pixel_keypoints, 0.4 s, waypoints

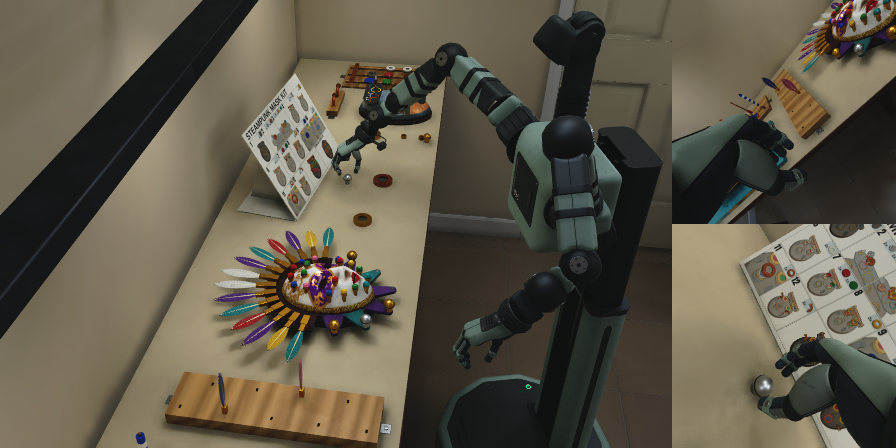R 36 -167 2263, 1 81 59, -100 5 -6, 38, tips 12 14 105, 20 65 105, 5 64 105, -8 34 55. L 265 249 1362, 2 81 59, 100 3 -7, 27, tips 13 -20 104, 18 -58 105, 3 -59 105, -10 -59 102. Base. Camera 1249, -1 -81 -59

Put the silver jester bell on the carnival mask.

R511380506517428506503430506t500508500i500492500m500492500r500500500 L646625500650696500628695500t500500500i500500500m500500500r500500501 B500500500
